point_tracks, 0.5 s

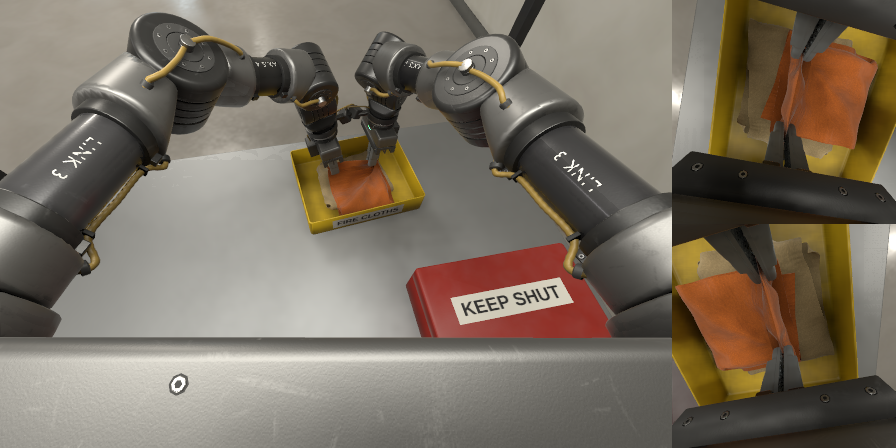R 93 -167 796, -7 54 84, -27 -82 51, 3. L -5 -144 782, 18 48 86, 27 82 -51, 4. Base. Head 0 61. Camera 672, 0 -48 -87
0: (379.6, 120.8, 0.696)
1: (372.1, 161.9, 0.790)
2: (369.2, 155.7, 0.802)
10: (322.9, 132.6, 0.679)
11: (334.2, 170.3, 0.776)
12: (331.7, 163.6, 0.788)
base: (0.000, 0.000, 0.000)
head: (0.001, 1.065)

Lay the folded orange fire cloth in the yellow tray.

0: (379.2, 120.1, 0.695)
1: (371.0, 158.5, 0.795)
2: (368.5, 152.6, 0.804)
10: (322.7, 132.1, 0.678)
11: (332.9, 166.9, 0.781)
12: (330.9, 160.9, 0.790)
